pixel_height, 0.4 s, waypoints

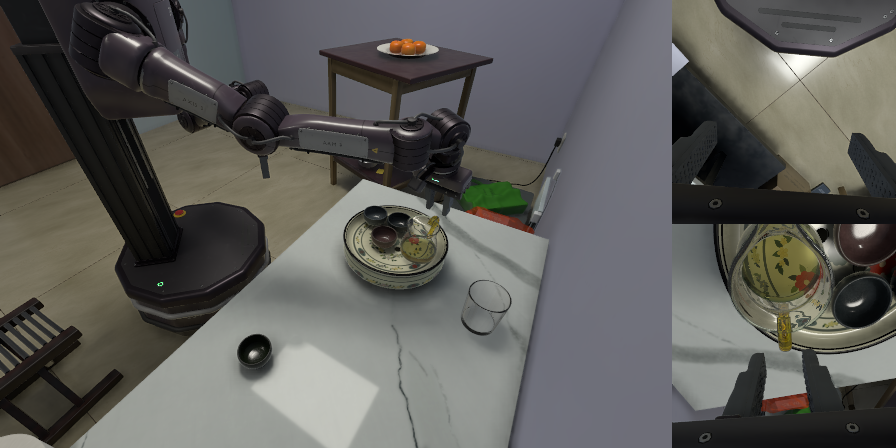R 235 445 593, 17 97 20, -75 0 66, 30. L -223 486 870, 0 100 0, -21 0 98, 110. Camera 609, 0 64 77, 100 1 0

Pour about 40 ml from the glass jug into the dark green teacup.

R436214129500502500500 L264163123500500500500
